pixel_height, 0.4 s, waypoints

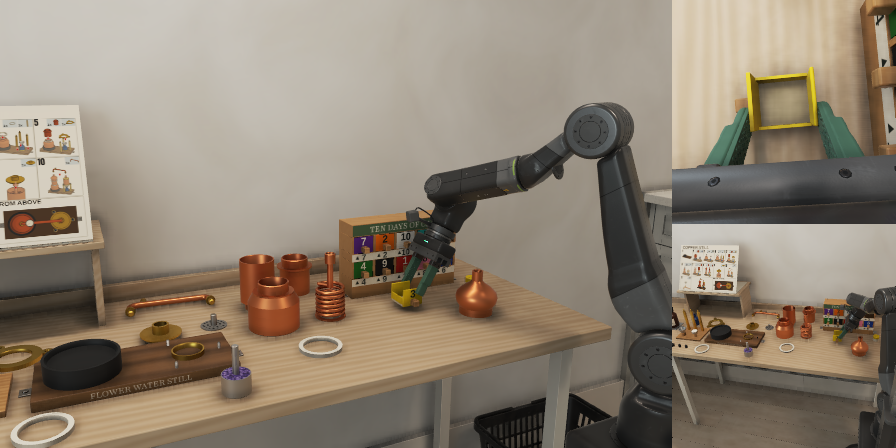R 180 459 1315, -45 87 -20, -41 0 91, 56. Base. Camera 506, 0 23 97, 100 0 0

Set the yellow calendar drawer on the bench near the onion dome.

R412289036500500500515 B500500500
